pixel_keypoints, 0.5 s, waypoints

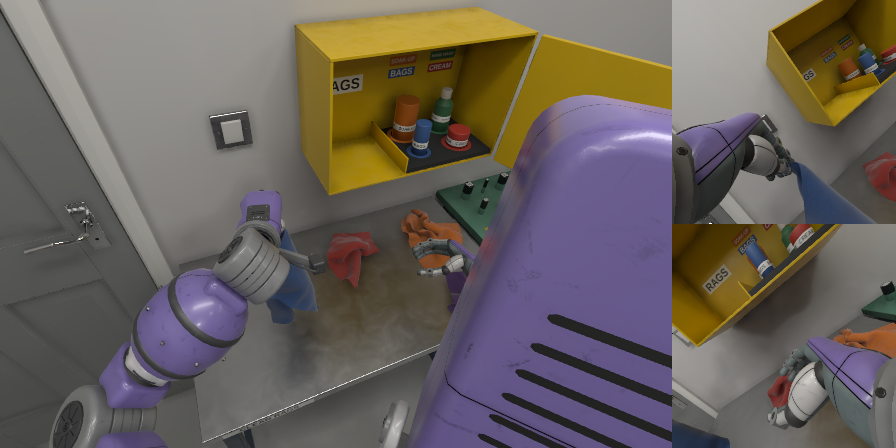R 204 88 861, -96 21 20, 0 -70 71, 50, tips 15 14 124, 21 79 125, 4 79 125, -12 80 122. L -114 3 651, -8 26 96, 10 96 -26, 0, tips 14 -45 125, 22 -52 126, 4 -45 125, -13 -47 122. Base. Camera 824, 2 -71 -70

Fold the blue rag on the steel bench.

R634538500585572497581535503t500499500i500500500m500500500r500500500 L430470500t507458476i495527486m502510494r500500500
